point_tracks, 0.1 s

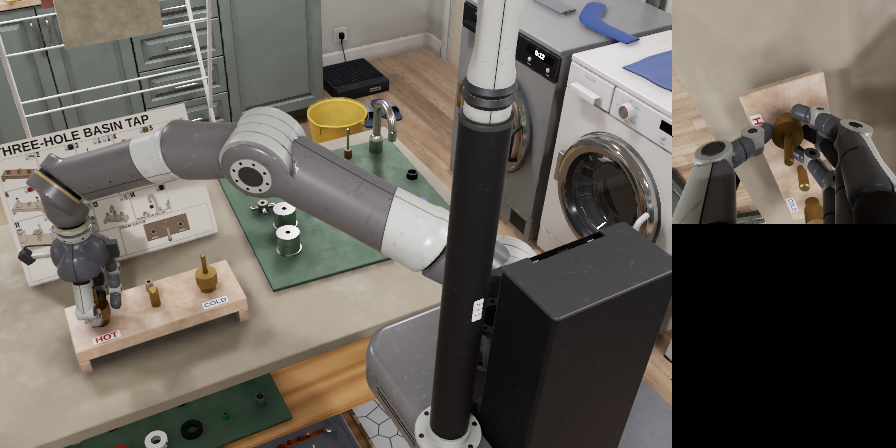R -444 155 1372, 2 79 61, -10 -60 79, 34, tips 0 -25 175, 30 18 176, 0 32 179, -30 18 176. Base. Camera 1054, -2 -79 -61
0: (81.5, 257.1, 1.299)
1: (93.9, 316.9, 1.350)
2: (98.4, 296.6, 1.393)
3: (0.000, -0.025, 0.175)
4: (0.030, 0.018, 0.176)
5: (0.000, 0.032, 0.179)
6: (-0.030, 0.018, 0.176)
base: (0.000, 0.000, 0.000)

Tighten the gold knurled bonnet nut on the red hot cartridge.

0: (80.3, 257.1, 1.301)
1: (88.5, 313.7, 1.359)
2: (101.2, 299.6, 1.388)
3: (0.000, -0.014, 0.172)
4: (0.030, 0.019, 0.176)
5: (0.000, 0.017, 0.175)
6: (-0.030, 0.019, 0.176)
